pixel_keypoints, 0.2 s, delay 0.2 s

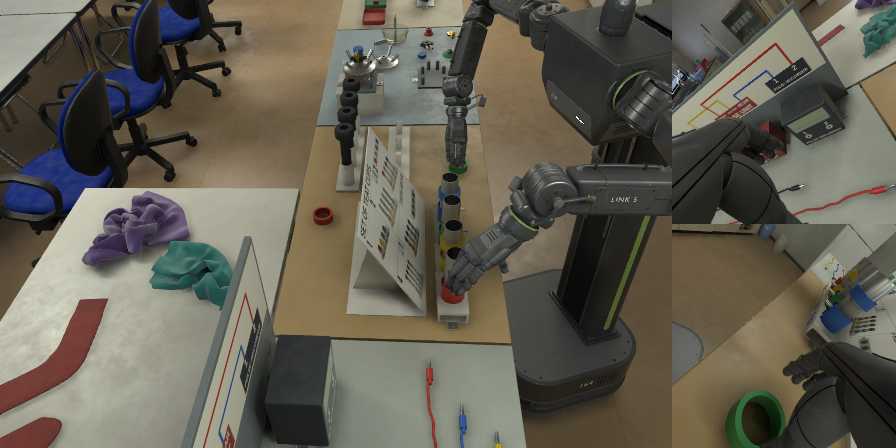R 375 -209 1803, 7 74 67, -10 67 -73, 81, tips 13 -8 104, 18 87 105, 4 87 106, -11 87 103, -23 85 87. L 249 90 1038, 8 74 67, 96 -23 14, 81, tips 13 10 103, 18 -89 104, 3 -90 105, -11 -90 102, -24 -88 86. Base. Camera 1140, -8 -74 -67

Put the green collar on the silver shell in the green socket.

R624350504621387502623413506t500508500i500495500m500495499r501496500l500495502 L646500500 B500500500
